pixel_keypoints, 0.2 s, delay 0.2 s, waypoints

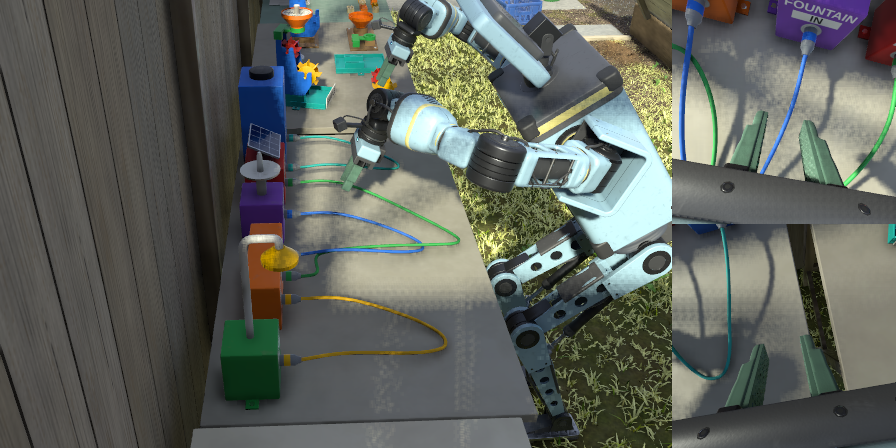R 131 -418 2156, -43 77 46, -5 -53 84, 32. L 25 -100 1737, -42 77 47, -5 -54 84, 32. Base. Camera 1802, 0 -84 -54

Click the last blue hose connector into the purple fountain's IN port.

R564228500545288500543278500 L575350478548407480550424479 B500500500
